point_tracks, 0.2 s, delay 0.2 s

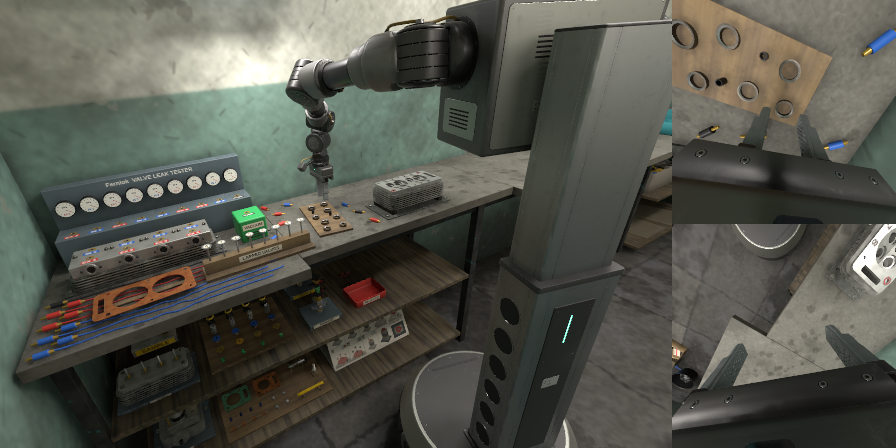R 588 -377 1184, 6 89 45, -97 -6 25, 110. L -50 -113 1303, 6 89 45, -48 -37 80, 38. Base. Camera 1341, -6 -89 -45
0: (507.6, 79.2, 1.130)
1: (522.2, 115.7, 1.168)
2: (482.0, 116.5, 1.200)
10: (319.4, 164.0, 1.249)
11: (318.7, 191.8, 1.326)
12: (325.4, 196.3, 1.280)
base: (0.000, 0.000, 0.000)

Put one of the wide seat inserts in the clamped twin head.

10: (319.9, 169.7, 1.260)
11: (319.2, 196.9, 1.337)
12: (325.9, 201.6, 1.291)
